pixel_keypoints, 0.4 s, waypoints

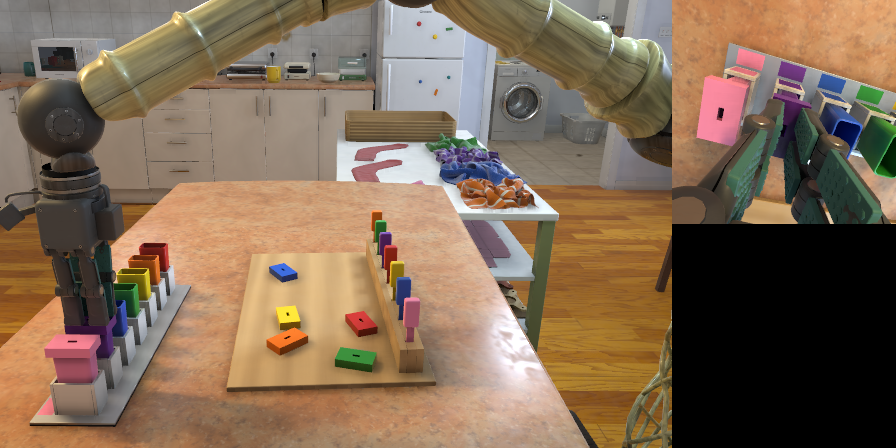R -303 102 719, -1 94 34, 1 -34 94, 13. Base. Camera 454, 1 -94 -34

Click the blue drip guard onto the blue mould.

R267436530267587511289557545 B500500500
